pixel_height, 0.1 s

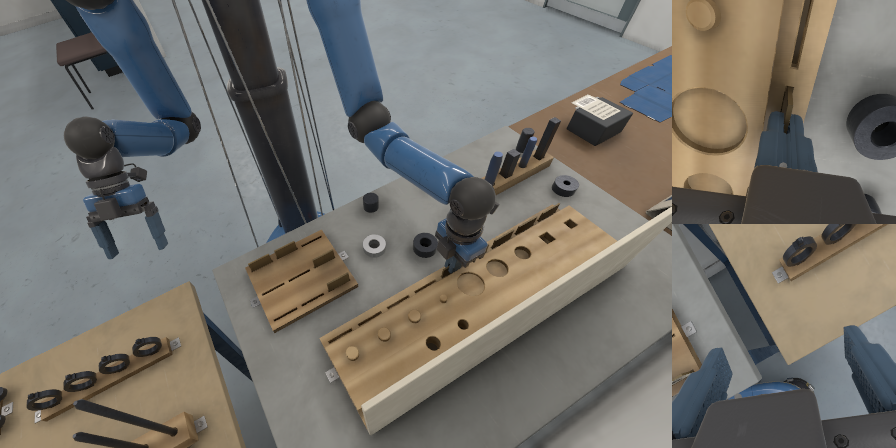R -474 555 404, 7 87 -49, -99 0 -15, 94. L 188 709 410, 0 100 -1, -48 1 88, 3. Base. Camera 760, -9 79 61, 99 11 0

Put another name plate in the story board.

R136246205 L452264050500500500515 B500500500
